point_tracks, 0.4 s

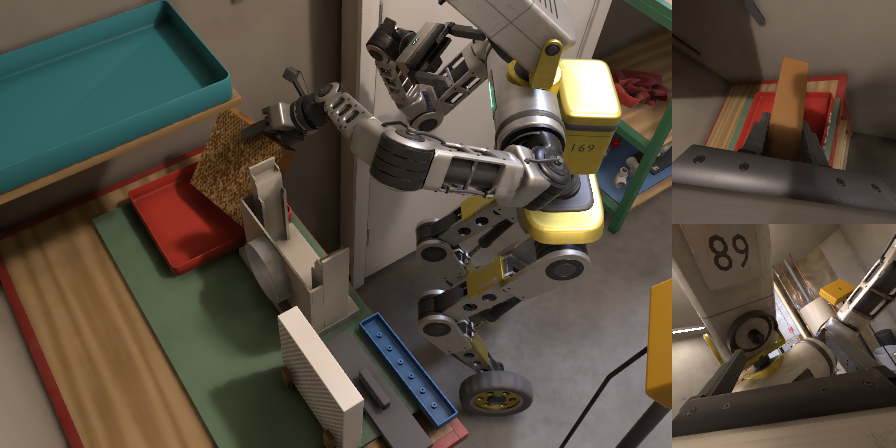R 238 -315 1326, 66 31 -69, -59 78 -21, 110. L -168 -185 1445, -80 22 56, 58 1 82, 38. Base. Camera 1197, 0 -62 -78
0: (414.1, 48.4, 1.408)
1: (479.2, 32.3, 1.339)
2: (441.5, 82.2, 1.312)
10: (298.2, 116.1, 1.378)
11: (262.9, 135.2, 1.469)
12: (244.0, 132.0, 1.421)
base: (0.000, 0.000, 0.000)

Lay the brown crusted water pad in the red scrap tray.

0: (414.0, 48.4, 1.408)
1: (479.1, 32.3, 1.339)
2: (441.4, 82.3, 1.311)
10: (269.8, 147.0, 1.400)
11: (228.2, 163.1, 1.474)
12: (213.4, 156.0, 1.430)
